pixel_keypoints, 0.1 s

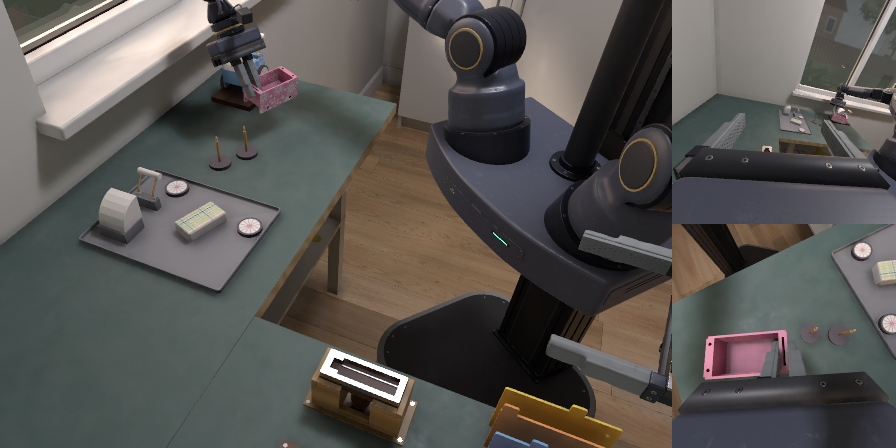R -178 -289 1177, 33 87 35, -70 48 -52, 10. L 214 60 475, -88 -30 38, 47 -70 54, 110. Camera 724, 3 -72 -69

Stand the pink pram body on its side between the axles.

R396210467417293478409299482 L880679500757522500723692500
